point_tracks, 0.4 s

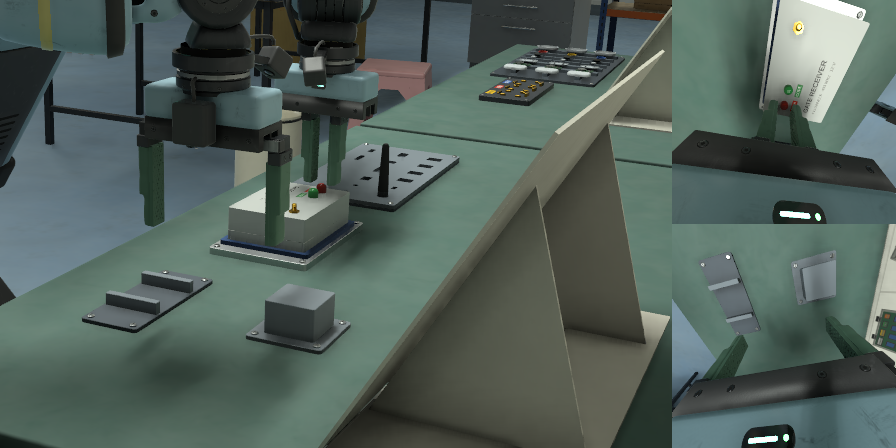R -109 -3 998, -3 95 30, 92 14 -35, 110. L -16 -60 1312, -5 95 29, -92 -15 35, 18. Base. Camera 412, 5 -95 -30
0: (212.4, 86.2, 0.962)
1: (149.1, 209.5, 1.021)
2: (278.4, 230.2, 0.975)
10: (326.0, 69.6, 1.276)
11: (306.4, 169.3, 1.319)
12: (336.6, 173.8, 1.305)
base: (0.000, 0.000, 0.000)

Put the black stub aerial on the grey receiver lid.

0: (212.4, 86.2, 0.962)
1: (149.1, 209.4, 1.021)
2: (278.4, 230.1, 0.975)
10: (333.5, 43.6, 1.280)
11: (310.6, 144.2, 1.320)
12: (347.2, 147.9, 1.310)
